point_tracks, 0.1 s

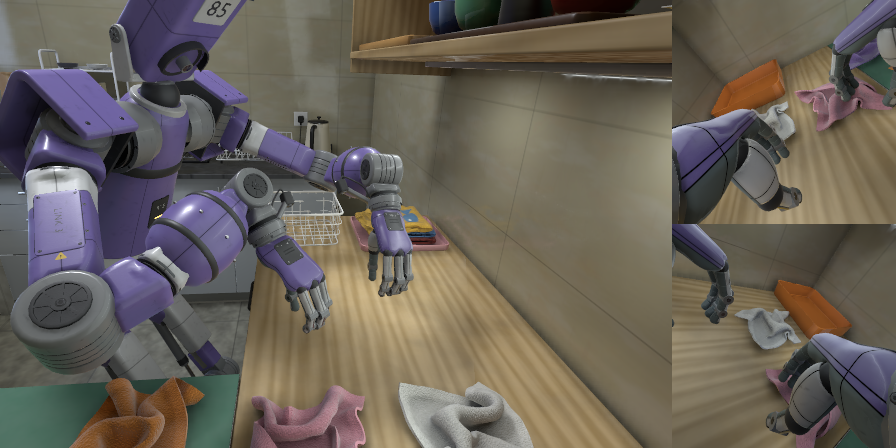R -50 149 664, 4 89 46, 74 28 -62, 42, tips 15 18 125, 21 75 126, 4 75 126, -12 76 122. L 83 112 751, -14 93 35, -32 -37 87, 41, tips 15 -19 125, 21 -75 125, 4 -75 125, -13 -76 122. Base. Camera 528, 4 -92 -38
0: (299.7, 250.0, 0.609)
1: (293.3, 302.9, 0.683)
2: (318.4, 318.1, 0.645)
3: (0.015, 0.018, 0.125)
4: (0.021, 0.075, 0.126)
5: (0.004, 0.075, 0.126)
6: (-0.012, 0.076, 0.122)
10: (389.5, 223.4, 0.710)
11: (371.5, 273.2, 0.778)
12: (384.7, 289.2, 0.725)
13: (0.015, -0.019, 0.125)
14: (0.021, -0.075, 0.125)
15: (0.004, -0.075, 0.125)
16: (-0.013, -0.076, 0.122)
base: (0.000, 0.000, 0.000)

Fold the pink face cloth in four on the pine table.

0: (281.8, 264.5, 0.599)
1: (279.6, 315.7, 0.675)
2: (299.9, 334.7, 0.630)
3: (0.015, 0.018, 0.124)
6: (-0.013, 0.076, 0.122)
10: (384.1, 242.6, 0.668)
11: (367.5, 292.6, 0.739)
12: (376.3, 311.7, 0.684)
13: (0.015, -0.018, 0.125)
15: (0.004, -0.075, 0.126)
